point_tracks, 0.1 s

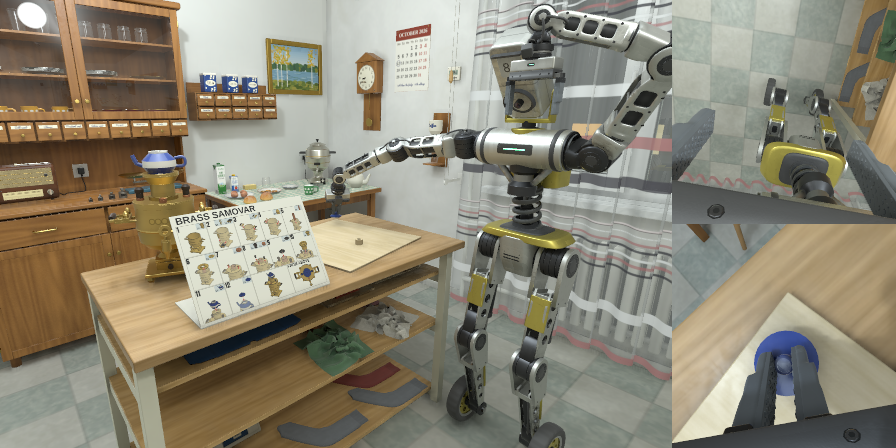R -1 -61 1922, -7 75 65, 98 -5 17, 14. L 497 -291 1014, 1 96 27, -59 -21 78, 110. Base. Camera 524, -1 -96 -27
0: (336.8, 190.4, 1.843)
1: (331.4, 210.6, 1.919)
2: (338.4, 210.3, 1.925)
10: (535.8, 58.4, 0.982)
11: (506.3, 109.3, 1.064)
12: (555.9, 108.6, 0.963)
base: (0.000, 0.000, 0.000)

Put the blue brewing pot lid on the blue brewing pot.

0: (334.6, 182.3, 1.815)
1: (330.3, 203.1, 1.891)
2: (334.4, 202.9, 1.895)
10: (536.0, 58.5, 0.981)
11: (506.4, 109.3, 1.064)
12: (556.0, 108.7, 0.963)
